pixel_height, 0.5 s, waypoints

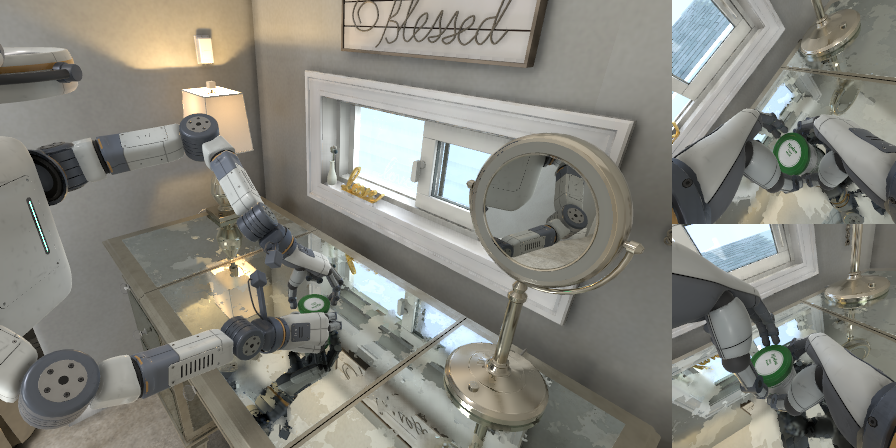R -40 585 683, 6 59 81, 100 -4 -4, 54, tips 15 11 125, 24 81 125, 6 79 125, -10 43 56, -22 42 51. L -40 540 694, 1 100 -1, -97 1 -25, 70, tips 15 -3 124, 24 -89 125, 6 -88 125, -10 -43 56, -22 -41 51. Camera 602, 1 45 89, 100 -1 0

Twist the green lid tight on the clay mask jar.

R313320015500500500485t502537491i498480497m499481495r500500500l500500500 L314298065499408501509t500504500i499495500m500494500r500502508l501502508
